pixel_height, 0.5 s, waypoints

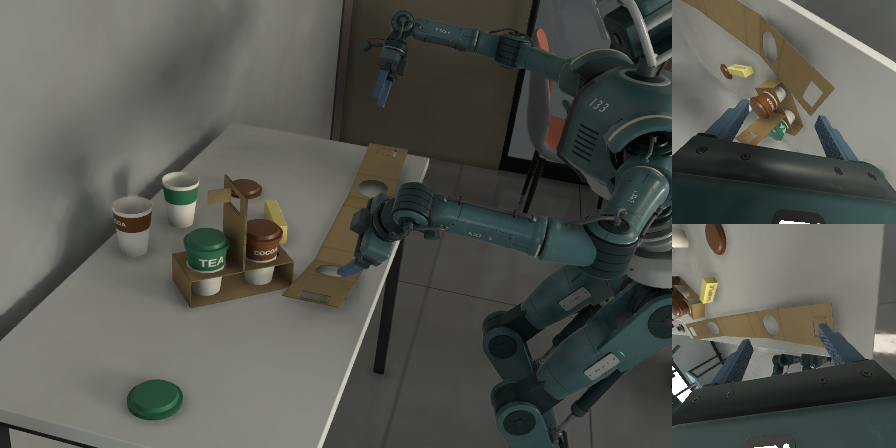R 181 712 2039, -23 85 -48, 20 52 83, 92. L 93 712 1234, -39 72 57, -19 54 -82, 92. Base. Camera 900, 4 48 88, 100 -9 0

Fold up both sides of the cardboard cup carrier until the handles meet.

R373139066500503505500 L339287091500500500500 B500500500
